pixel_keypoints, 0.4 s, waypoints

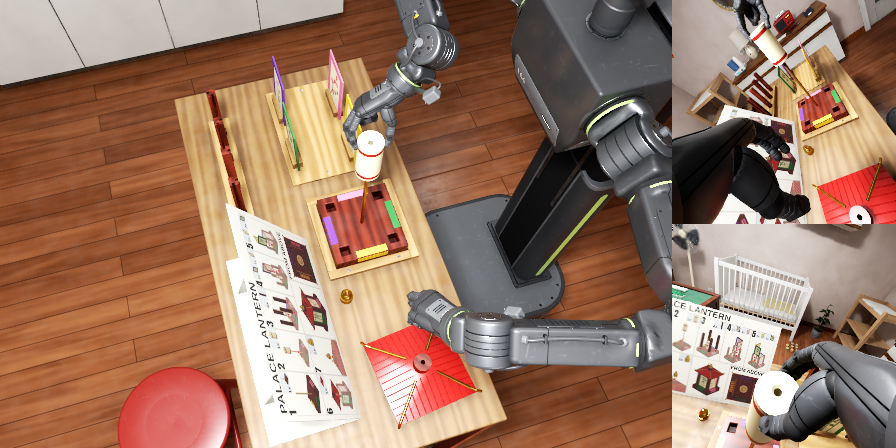R 64 -151 1114, 0 76 66, -100 1 -2, 43, tips 14 12 105, 20 68 105, 6 67 105, -8 35 47, -18 35 43. L 164 165 1049, -1 44 90, 61 71 -34, 49, tips 13 -8 104, 20 -71 106, 5 -70 105, -8 -34 56, -18 -33 50. Base. Camera 1296, 1 -44 -90

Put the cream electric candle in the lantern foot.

R531361617541435609518436610t501523495i499487498m500488497r500500500l500500500 L606607500609666499580617501t500500500i500500500m500501500r500500500l500500500 B500500500
